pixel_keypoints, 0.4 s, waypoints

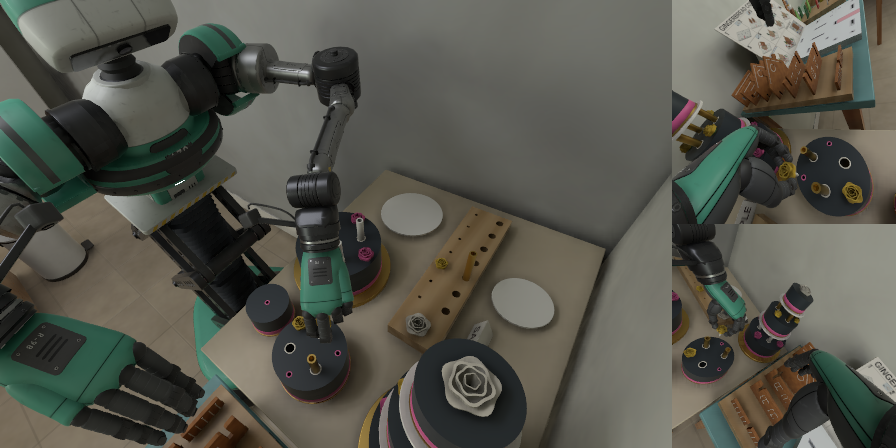R -211 179 369, 11 70 71, 96 9 -25, 96, tips 15 -12 123, 21 106 124, 4 106 125, -13 107 122, -28 104 102. L -23 161 555, 10 69 72, -4 -72 70, 20, tips 15 -29 124, 24 -63 125, 6 -65 125, -10 -42 56, -22 -42 51. Base. Camera 678, -11 -69 -71

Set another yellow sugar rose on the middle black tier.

R238665499269722499354755499t500500500 L428645488448686480445709499t501488496i499506498m500507497r500501500l501501501 B500500500
